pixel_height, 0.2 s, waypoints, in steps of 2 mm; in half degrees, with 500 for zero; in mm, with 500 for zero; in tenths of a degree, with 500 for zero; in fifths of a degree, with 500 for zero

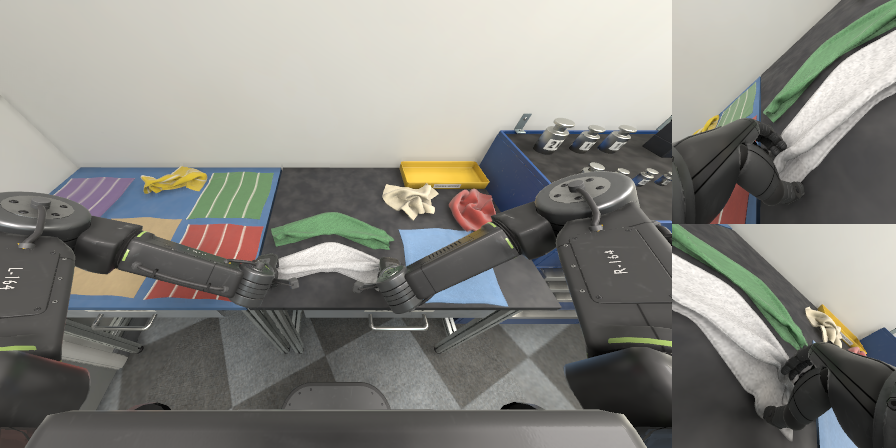R 129 580 283, 1 100 4, 20 -4 98, 45, tips 13 13 104, 16 71 104, 4 71 104, -11 65 102, -24 66 92. L -171 580 293, -1 100 4, 18 4 -98, 44, tips 12 -14 104, 17 -72 103, 4 -70 104, -10 -65 102, -23 -66 91. Base. Head 0 50. Camera 1395, 0 77 64, 100 0 0

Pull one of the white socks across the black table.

R381278407500500500499t500501500i499501500m500498500r500500500l499500501 L275275407500500500498t501499501i501507502m499499502r500500500l499500501 B500500500 E501500
